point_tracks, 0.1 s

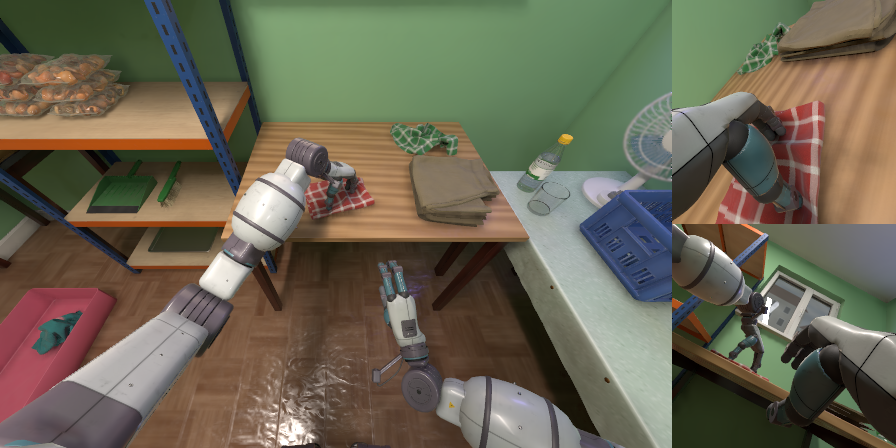R 134 156 666, -16 -52 84, -5 -84 -54, 70, tips 21 13 153, 30 103 154, 5 103 155. L 18 -95 832, 0 61 79, -64 61 -47, 93, tips 18 0 153, 30 -112 154, 5 -115 154. Base. Head 0 52. Camera 1384, 0 -62 -78
0: (400.0, 315.6, 0.566)
1: (382.2, 290.3, 0.691)
2: (384.1, 267.0, 0.642)
3: (0.021, 0.013, 0.153)
4: (0.030, 0.103, 0.154)
5: (0.005, 0.103, 0.155)
10: (340.7, 168.4, 0.737)
11: (329.5, 205.1, 0.805)
12: (350.1, 186.9, 0.858)
13: (0.018, 0.000, 0.153)
14: (0.030, -0.112, 0.154)
15: (0.005, -0.115, 0.154)
base: (0.000, 0.000, 0.000)
head: (0.001, 0.902)

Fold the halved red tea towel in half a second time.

0: (400.1, 315.4, 0.566)
1: (382.3, 290.2, 0.691)
2: (384.2, 266.8, 0.643)
4: (0.029, 0.104, 0.154)
5: (0.006, 0.103, 0.155)
10: (342.3, 171.0, 0.737)
11: (332.4, 208.1, 0.803)
12: (350.1, 189.0, 0.859)
13: (0.021, -0.002, 0.154)
15: (0.005, -0.113, 0.154)
